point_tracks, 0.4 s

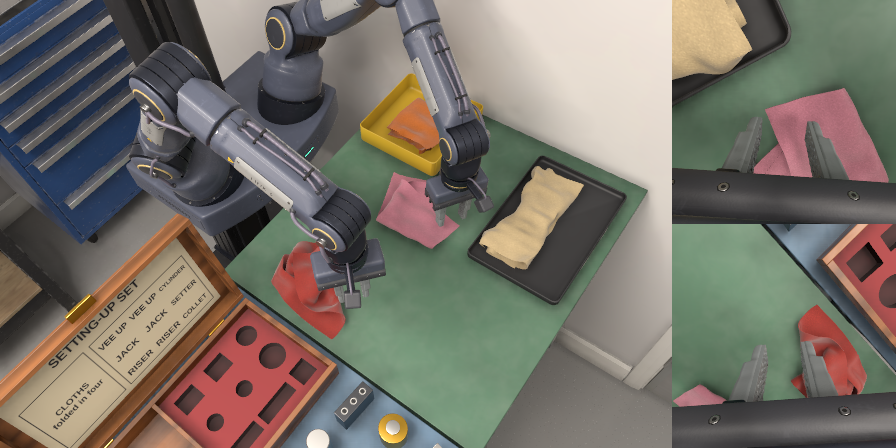R 29 117 1040, 10 55 83, -97 22 -3, 30. L 238 -17 1246, 6 57 82, -94 31 -15, 40. Camera 1091, -10 -55 -83
0: (345.8, 255.9, 0.940)
1: (366.2, 287.5, 1.040)
2: (337.7, 294.2, 1.039)
10: (456.8, 178.3, 1.147)
11: (437.0, 219.3, 1.242)
12: (463.6, 210.4, 1.250)

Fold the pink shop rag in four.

0: (345.9, 255.8, 0.940)
1: (366.3, 287.4, 1.040)
2: (337.7, 294.1, 1.039)
10: (456.8, 179.2, 1.153)
11: (439.5, 223.3, 1.242)
12: (461.7, 209.0, 1.259)
